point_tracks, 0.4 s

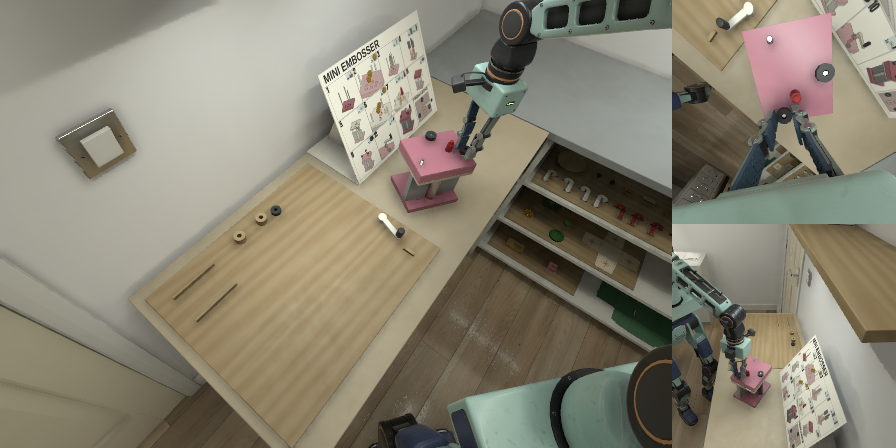R 304 -181 820, -5 55 83, -38 -78 50, 26. Base. Camera 743, 4 -56 -83
0: (487.6, 101.4, 0.720)
1: (472.0, 151.5, 0.808)
2: (460.9, 138.3, 0.831)
base: (0.000, 0.000, 0.000)

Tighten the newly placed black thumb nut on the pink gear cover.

0: (487.7, 101.3, 0.720)
1: (468.6, 147.7, 0.815)
2: (464.5, 141.7, 0.825)
